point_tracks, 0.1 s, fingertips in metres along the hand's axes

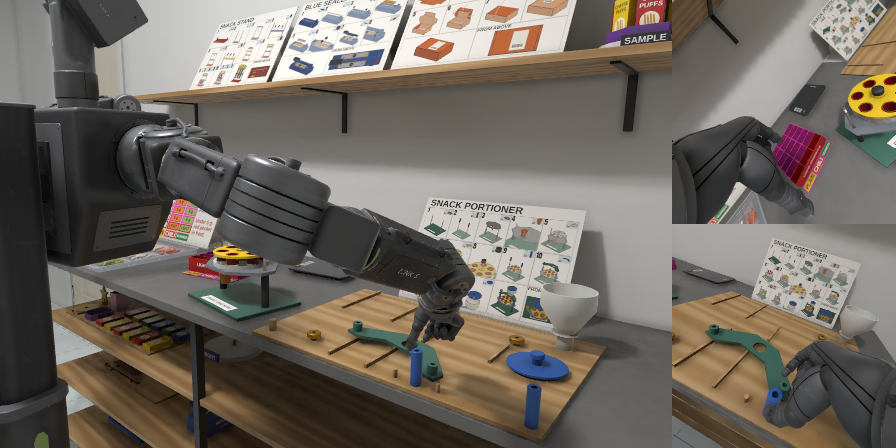R 140 198 839, -34 85 41, 63 -12 76, 27, tips 12 12 104, 12 67 105, 5 36 63, -9 34 55, -18 33 50. L -472 -143 1384, -1 99 16, -81 9 -58, 54, tips 13 6 104, 12 -85 105, 5 -36 62, -8 -34 55, -18 -32 50. Base. Camera 420, 1 -99 -16
0: (447.9, 283.1, 0.789)
1: (410.3, 343.5, 0.821)
2: (424.3, 335.2, 0.857)
3 thumb: (0.012, 0.012, 0.104)
4 index: (0.012, 0.067, 0.105)
5 middle: (0.005, 0.036, 0.063)
6 ring: (-0.009, 0.034, 0.055)
7 little: (-0.018, 0.033, 0.050)
10: (164.9, 128.3, 1.364)
11: (153.3, 172.2, 1.362)
12: (180.0, 171.5, 1.405)
13 thumb: (0.013, 0.006, 0.104)
14 index: (0.012, -0.085, 0.105)
15 middle: (0.005, -0.036, 0.062)
16 ring: (-0.008, -0.034, 0.055)
17 little: (-0.018, -0.032, 0.050)
base: (0.000, 0.000, 0.000)

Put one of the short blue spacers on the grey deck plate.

0: (447.4, 285.2, 0.790)
1: (410.1, 345.2, 0.822)
2: (423.6, 337.1, 0.857)
3 thumb: (0.012, 0.014, 0.104)
4 index: (0.012, 0.064, 0.105)
5 middle: (0.005, 0.036, 0.062)
10: (164.9, 128.3, 1.364)
11: (153.2, 172.2, 1.362)
12: (180.0, 171.5, 1.405)
15 middle: (0.005, -0.036, 0.061)
17 little: (-0.018, -0.033, 0.050)
